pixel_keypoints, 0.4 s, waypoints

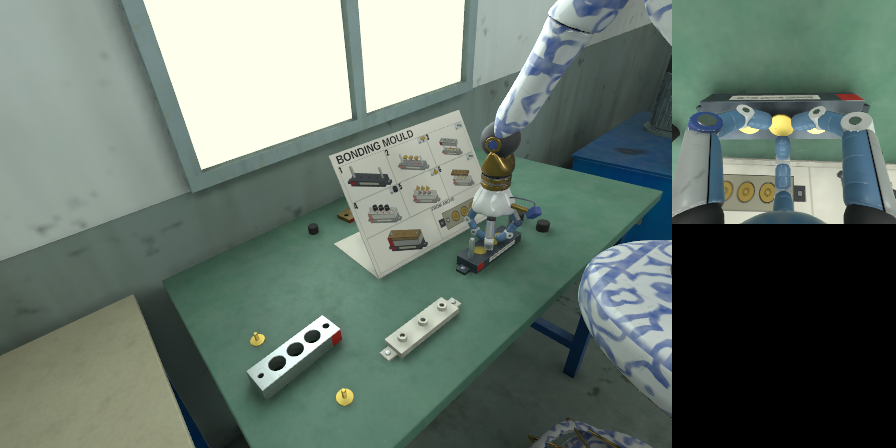R 362 43 854, 13 85 52, -99 17 -3, 24, tips 0 -23 133, 16 8 132, -17 8 132. Base. Camera 1375, -12 -85 -52

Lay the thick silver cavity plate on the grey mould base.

R657457498664521498639528498t500494500i508505500m492505500
